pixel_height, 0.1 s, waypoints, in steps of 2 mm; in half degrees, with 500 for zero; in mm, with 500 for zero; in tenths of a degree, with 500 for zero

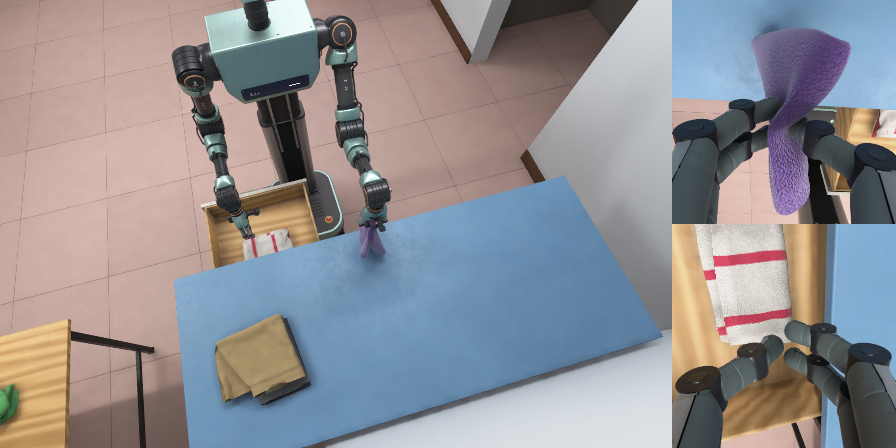R -411 1423 591, 13 97 -22, 25 -25 -94, 0, tips 0 -9 145, 12 9 147, -12 7 147. L 88 1237 543, 0 100 0, -96 0 -27, 4, tips 0 10 143, 12 -10 146, -12 -11 144. Base. Camera 2301, -3 91 40, 100 4 0

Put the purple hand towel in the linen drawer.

R250233426504499499500t500504500i500496500m500496499 L371223532500499500496t500479488i500520490m500514494 B500500500
